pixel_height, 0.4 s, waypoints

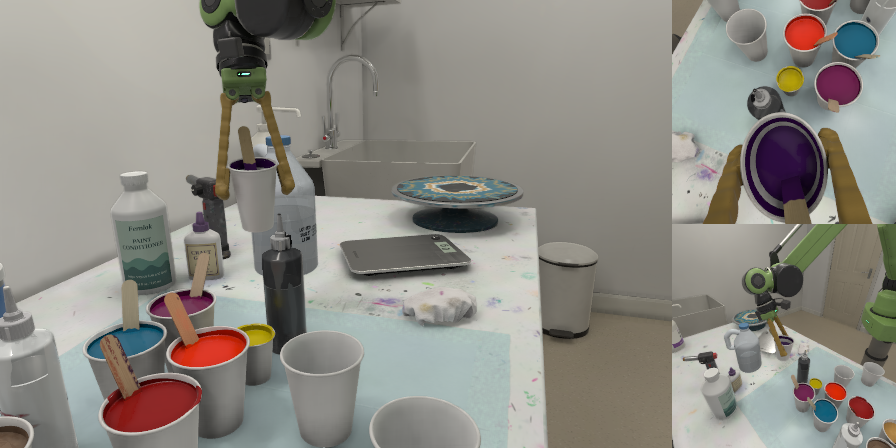R -113 137 647, 9 92 -39, -97 0 -22, 69. Camera 340, -1 29 96, 100 3 0

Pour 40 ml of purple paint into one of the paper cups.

R317173223510522501494
